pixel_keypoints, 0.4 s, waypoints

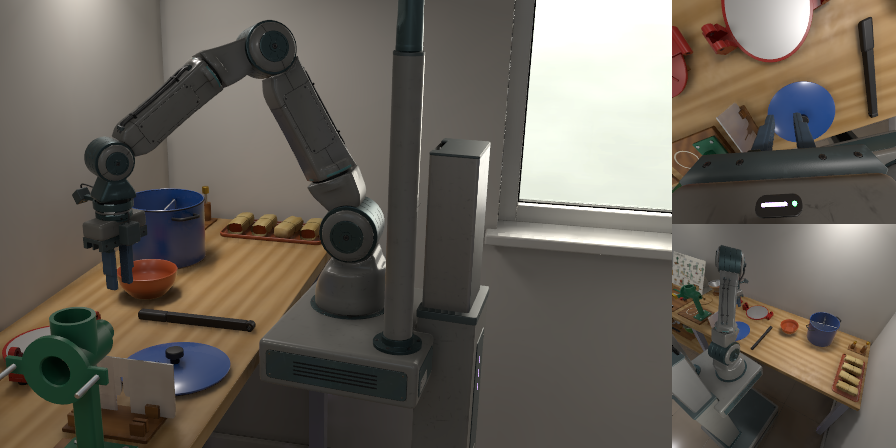R -392 101 1468, 0 95 31, 50 -26 82, 26. Base. Camera 1590, 1 -95 -31

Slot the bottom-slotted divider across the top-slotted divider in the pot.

R265568406263679403278659413 B500500500
